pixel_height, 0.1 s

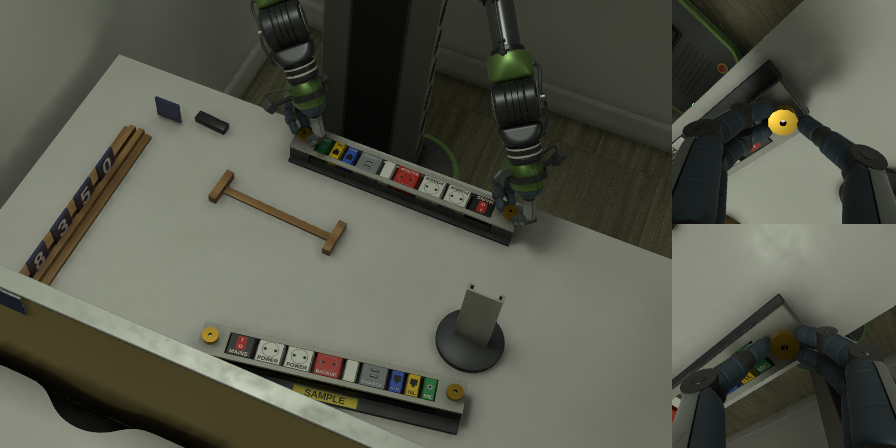R -1 1477 1166, 0 100 0, -55 0 83, 21, tips 0 -21 145, 12 18 146, -12 17 146. L 376 1476 997, 0 100 0, 39 0 -92, 21, tips 0 21 145, 12 -18 146, -12 -18 146. Base. Camera 1543, 3 84 54, 100 -4 0

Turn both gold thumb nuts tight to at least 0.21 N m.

R304130067501466500505t500498500i500503500m500504500 L511208068500466501506t500503500i500496500m500496500 B500500500
